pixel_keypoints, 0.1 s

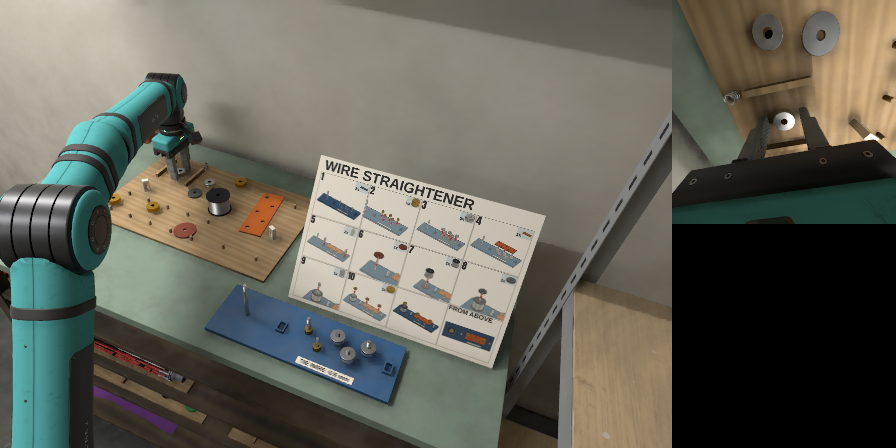R -414 -143 1232, -7 74 67, -37 60 -71, 42. Camera 763, 7 -74 -67

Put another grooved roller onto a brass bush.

R337360500349414493341425507
